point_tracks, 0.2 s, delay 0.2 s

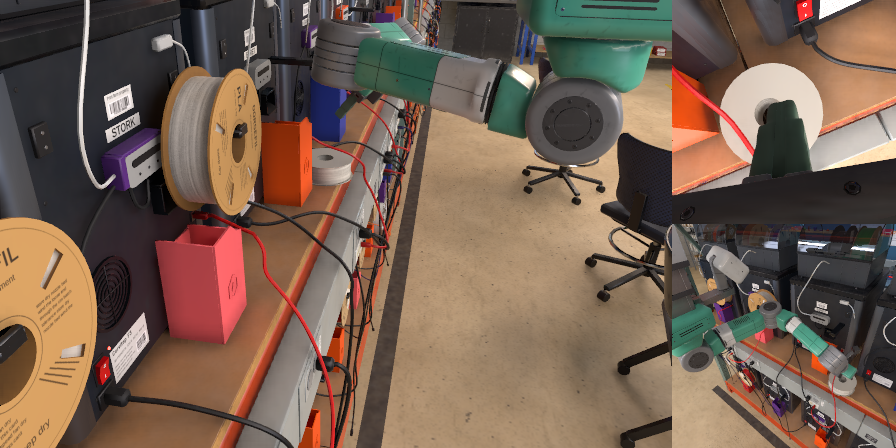R 13 -266 1310, -58 56 58, 39 -43 81, 0. Base. Camera 1748, 1 -88 -47
0: (371.8, 75.0, 1.240)
1: (338.9, 112.5, 1.302)
2: (342.1, 110.2, 1.319)
base: (0.000, 0.000, 0.000)

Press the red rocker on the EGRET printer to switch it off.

0: (370.8, 76.4, 1.144)
1: (340.0, 121.6, 1.204)
2: (343.3, 119.1, 1.220)
